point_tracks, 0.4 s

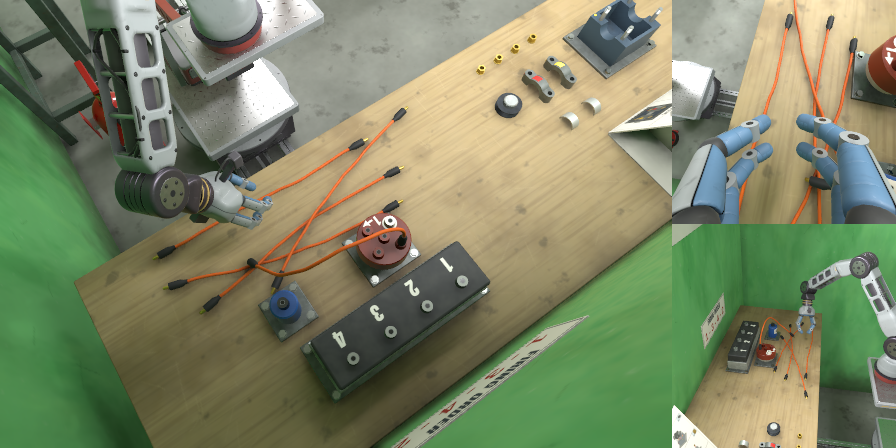R -163 -45 892, 41 2 91, 71 62 -33, 28, tips 18 -22 147, 18 22 147, -18 22 147, -18 -22 147. Base. Camera 926, -2 -34 -94
0: (211.2, 195.6, 0.783)
1: (243.8, 192.8, 0.900)
2: (259.7, 207.4, 0.884)
3: (0.018, -0.022, 0.147)
4: (0.018, 0.022, 0.147)
5: (-0.018, 0.022, 0.147)
6: (-0.018, -0.022, 0.147)
base: (0.000, 0.000, 0.000)

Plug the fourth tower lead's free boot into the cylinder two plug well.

0: (180.6, 215.4, 0.802)
1: (239.5, 217.9, 0.890)
2: (240.2, 240.3, 0.870)
3: (0.018, -0.021, 0.147)
4: (0.018, 0.021, 0.147)
6: (-0.018, -0.021, 0.147)
